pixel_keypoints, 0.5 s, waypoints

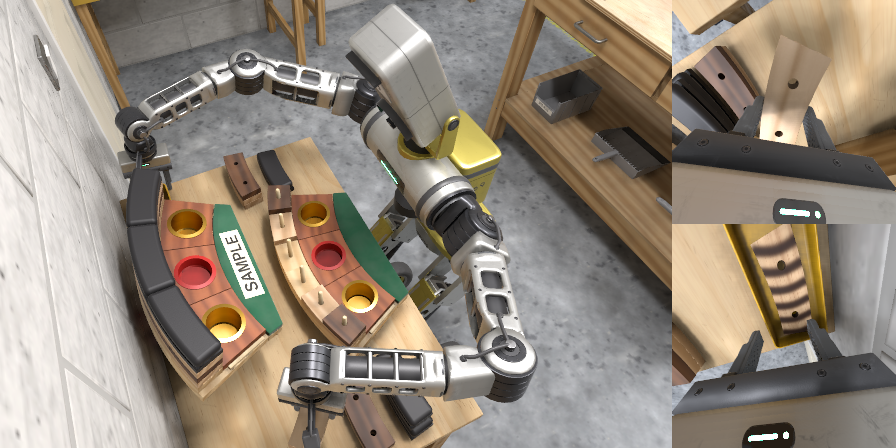R -459 -91 1262, -7 61 79, -93 25 -28, 62. L -38 335 911, 0 58 81, -97 -18 13, 54. Base. Camera 1052, 0 -58 -81

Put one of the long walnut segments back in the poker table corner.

R333379500360423501325437501 L491693488486706504497755476 B500500500
